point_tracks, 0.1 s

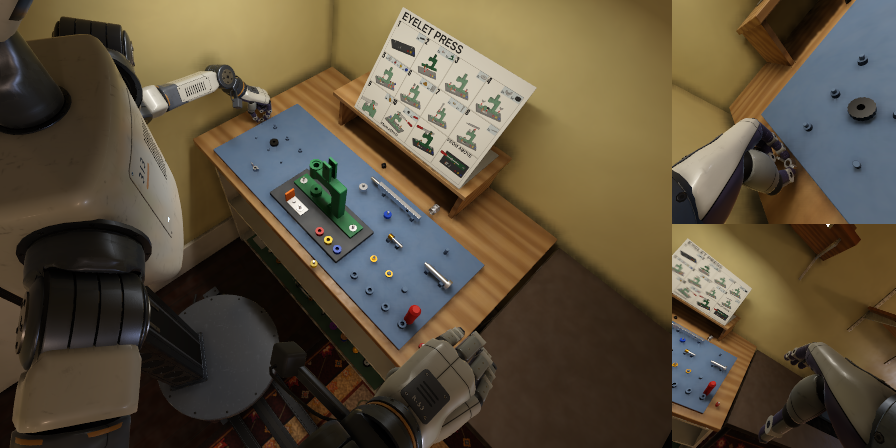R 112 178 457, 23 31 92, 77 -64 3, 96, tips 15 -12 123, 21 106 124, 4 106 125, -13 107 122, -28 104 102. L -264 -377 1319, -6 49 87, -91 34 -25, 4, tips 15 -33 124, 16 -59 125, 6 -43 74, -10 -40 65, -21 -39 59. Base. Camera 961, 5 -52 -86
0: (425.3, 373.1, 0.347)
1: (389.8, 397.7, 0.456)
2: (461.1, 336.4, 0.459)
3: (0.015, -0.012, 0.123)
4: (0.021, 0.106, 0.124)
5: (0.004, 0.106, 0.125)
6: (-0.013, 0.107, 0.122)
7: (-0.028, 0.104, 0.102)
10: (256.6, 90.1, 1.214)
11: (257.7, 118.0, 1.316)
12: (264.0, 116.2, 1.322)
13: (0.015, -0.033, 0.124)
14: (0.016, -0.059, 0.125)
15: (0.006, -0.043, 0.074)
16: (-0.010, -0.040, 0.065)
17: (-0.021, -0.039, 0.059)
base: (0.000, 0.000, 0.000)

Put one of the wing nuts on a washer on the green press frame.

0: (425.5, 372.8, 0.347)
1: (390.0, 397.5, 0.456)
2: (461.3, 336.1, 0.459)
10: (256.6, 89.6, 1.213)
11: (258.0, 117.4, 1.314)
12: (263.5, 115.9, 1.320)
13: (0.016, -0.047, 0.120)
14: (0.018, -0.047, 0.121)
15: (0.006, -0.043, 0.071)
16: (-0.010, -0.040, 0.063)
17: (-0.021, -0.039, 0.057)
